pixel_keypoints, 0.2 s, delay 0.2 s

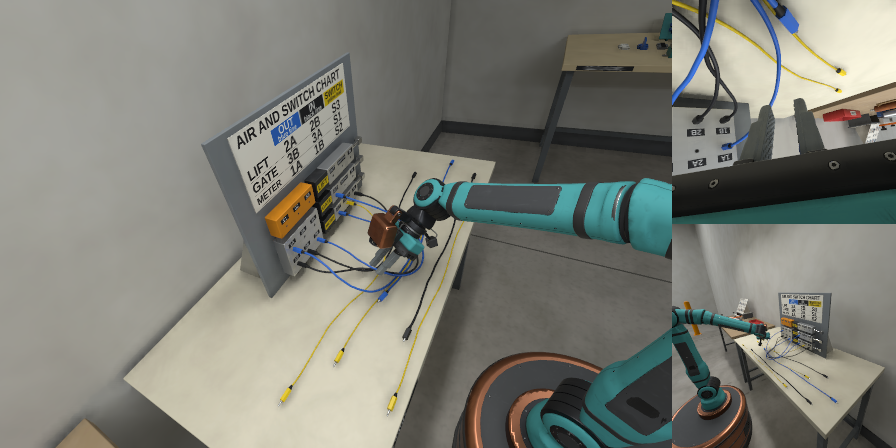R 109 110 841, -60 76 26, 41 57 -72, 22. Camera 756, -13 -75 -65

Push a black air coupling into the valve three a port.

R585534489560593450575605458
